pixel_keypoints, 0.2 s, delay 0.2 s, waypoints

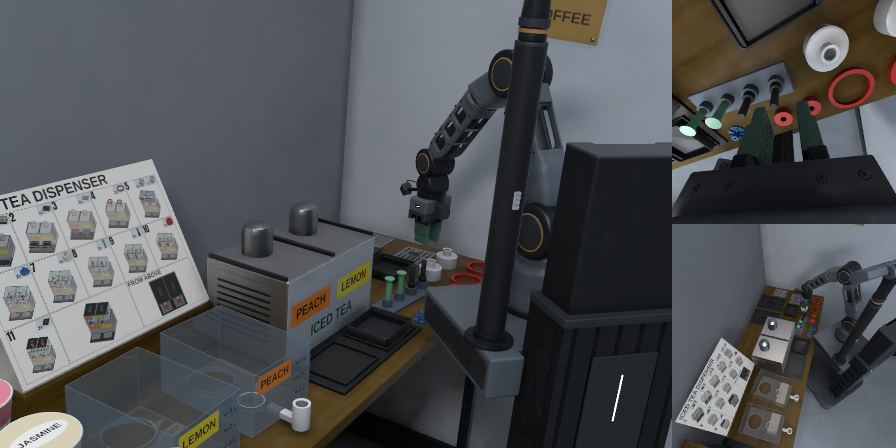R 223 30 1768, -6 94 33, 74 -18 65, 28. Base. Camera 733, 6 -94 -33

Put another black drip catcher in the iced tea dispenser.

R554463520545535519555528521 B501500500
